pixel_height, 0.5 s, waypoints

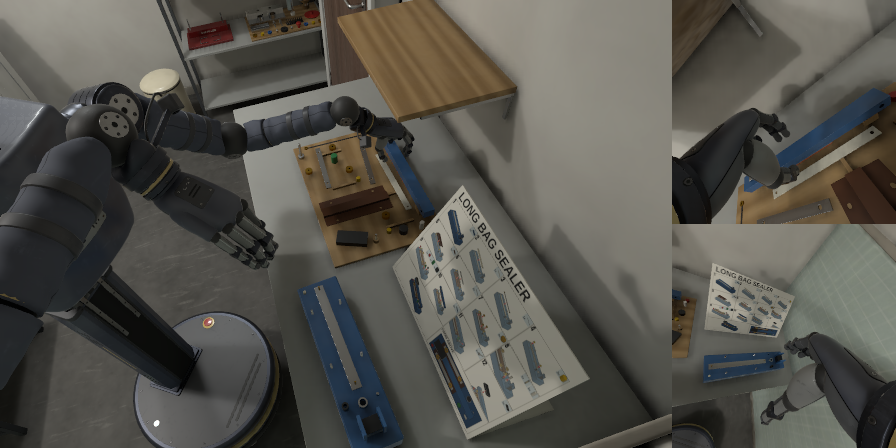R -192 493 348, 0 100 0, 95 0 -30, 96, tips 15 -12 123, 21 106 124, 4 106 125, -13 107 122, -28 104 102. L 104 826 851, 15 99 4, -96 16 -25, 46, tips 15 -16 124, 24 -77 125, 6 -78 125, -10 -40 66, -21 -39 60. Camera 931, -6 80 60, 100 8 0

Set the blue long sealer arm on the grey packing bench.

R234238439 L403157084500495501501t500500500m500500500r500500500l500500500
